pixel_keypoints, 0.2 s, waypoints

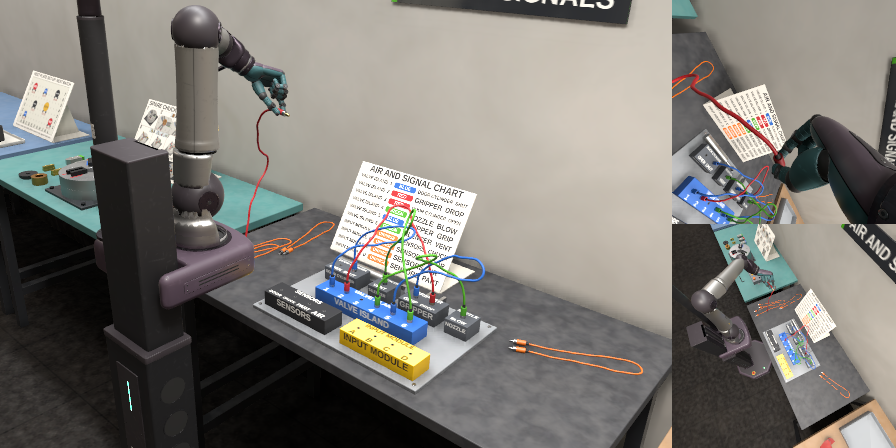R -152 -307 1769, 45 89 2, 58 -31 75, 2, tips 16 35 124, 16 60 125, 7 45 63, -10 44 55, -22 42 51. Base. Camera 1726, 2 -92 -40

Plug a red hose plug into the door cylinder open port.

R423271501441332503445330499t501515495i503485494m500500500r500500500l501500500 B500500500
